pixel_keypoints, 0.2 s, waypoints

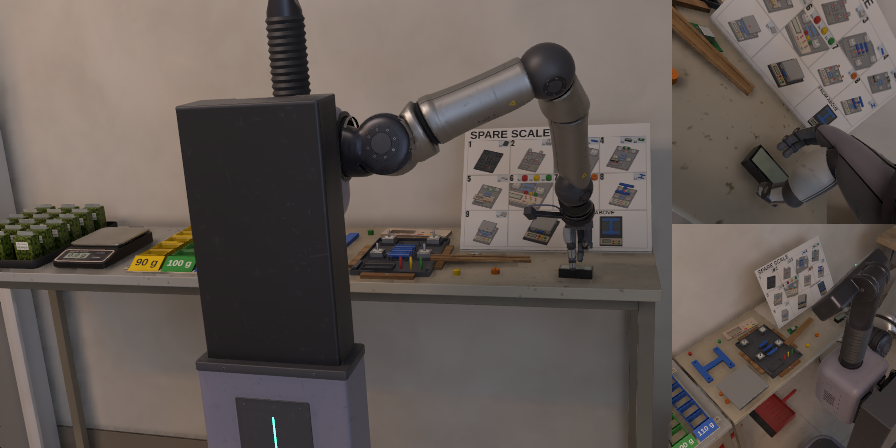R 489 75 1604, 8 96 25, 41 -26 87, 45, tips 12 10 104, 20 68 105, 5 68 105, -8 34 55. Base. Camera 550, -8 -96 -25

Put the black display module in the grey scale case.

R736473501735564503738551499t500504500i500496500m500496500r500500500 B500500500
